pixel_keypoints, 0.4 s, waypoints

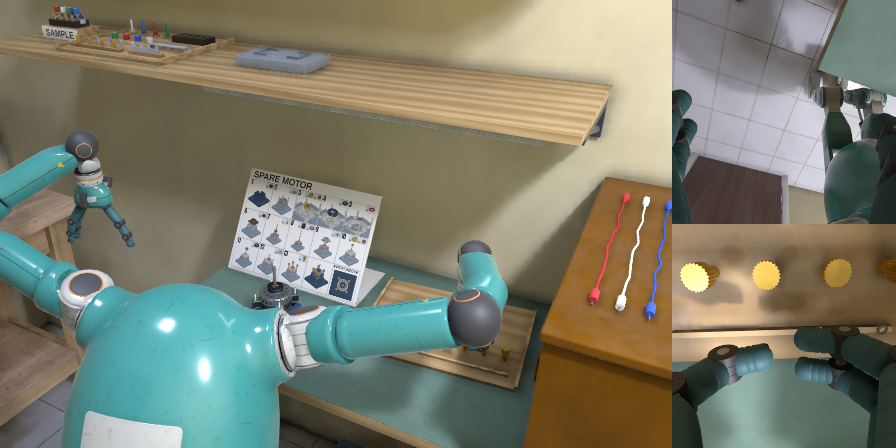R 297 278 1425, 1 89 45, 93 16 -34, 14, tips 0 -16 130, 12 15 131, -12 15 131. L -563 34 1497, 0 89 46, 98 10 -20, 126, tips 0 75 145, 12 -74 147, -12 -74 147. Camera 1815, 0 -89 -46

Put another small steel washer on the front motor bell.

R644646495631707497648713495t500501500i500500500m500500500 L257452500294524500239515500
